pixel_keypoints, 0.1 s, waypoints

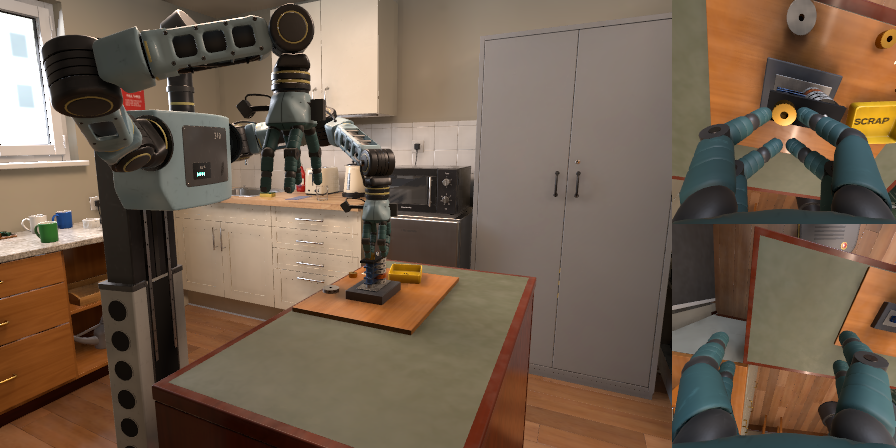R -67 -69 700, 1 98 18, 27 -17 95, 112, tips 19 -66 131, 19 66 131, -19 66 131, -19 -66 131. L 102 70 1092, 1 98 17, 28 -17 95, 25, tips 19 21 130, 19 -20 131, -19 -9 127, -19 10 127. Base. Camera 1253, -1 -98 -18

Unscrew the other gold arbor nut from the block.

R455317500441439500471429500 L536471488545542477525545502t500503500i500496500m500486504r500513504 B500501500
